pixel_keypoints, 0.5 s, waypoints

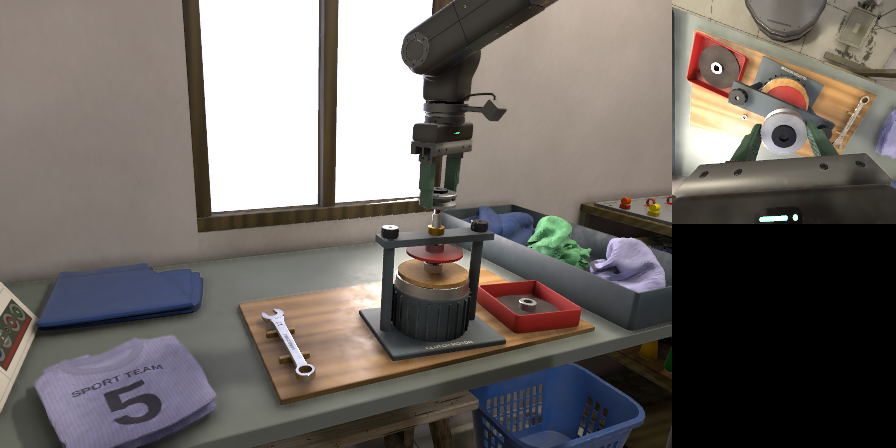R 172 -46 771, -2 96 28, -70 18 -69, 61. Base. Camera 423, 2 -96 -28

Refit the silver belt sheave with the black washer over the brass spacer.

R605380511610481506588492516
